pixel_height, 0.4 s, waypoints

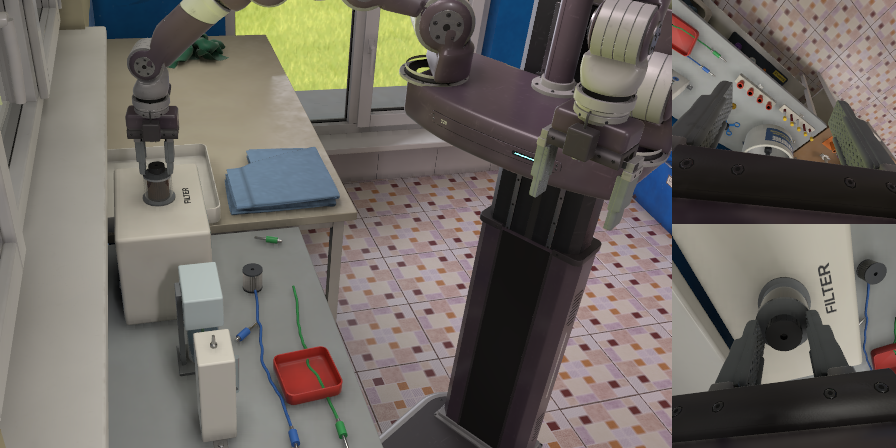R -315 730 1271, -1 100 1, 99 1 12, 42. L 336 473 791, 0 100 0, 73 0 -68, 94. Base. Camera 1019, 3 55 83, 100 -6 0

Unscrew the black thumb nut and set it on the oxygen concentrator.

R156165289499612500500 L574200546 B500500500
